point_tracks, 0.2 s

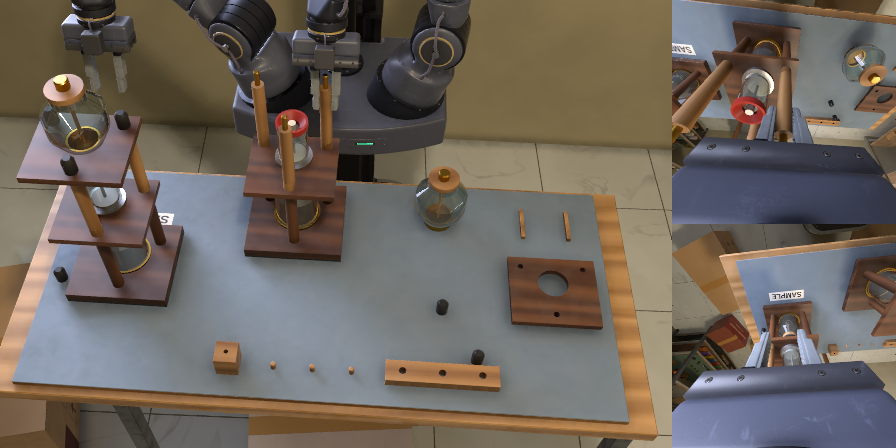R -406 -250 1392, -1 79 62, 100 6 -5, 38. L -18 -214 1365, -2 84 55, 100 5 -4, 21. Base. Camera 1280, 0 -60 -80
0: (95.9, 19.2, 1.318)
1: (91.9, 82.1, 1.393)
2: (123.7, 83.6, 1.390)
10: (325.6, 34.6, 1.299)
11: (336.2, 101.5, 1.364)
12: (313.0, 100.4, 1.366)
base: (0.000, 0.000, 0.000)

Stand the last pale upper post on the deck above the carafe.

0: (96.0, 19.3, 1.317)
1: (91.9, 82.2, 1.393)
2: (123.8, 83.7, 1.390)
10: (325.3, 34.8, 1.300)
11: (347.4, 102.2, 1.364)
12: (301.5, 100.1, 1.367)
